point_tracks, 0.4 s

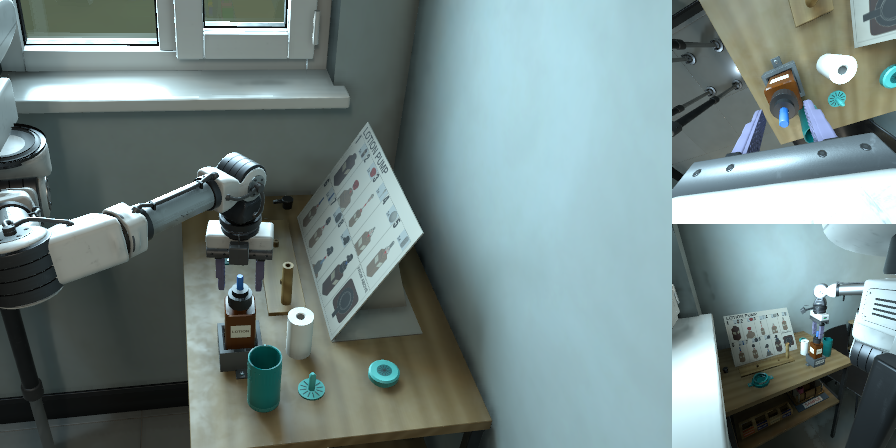R -171 104 1273, -8 80 60, 100 4 8, 54. Base. Camera 1034, 8 -80 -59
0: (239.4, 227.9, 1.202)
1: (218.2, 280.7, 1.270)
2: (260.1, 282.2, 1.276)
base: (0.000, 0.000, 0.000)

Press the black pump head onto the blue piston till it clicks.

0: (248.8, 183.2, 1.232)
1: (228.4, 237.5, 1.299)
2: (267.1, 239.0, 1.306)
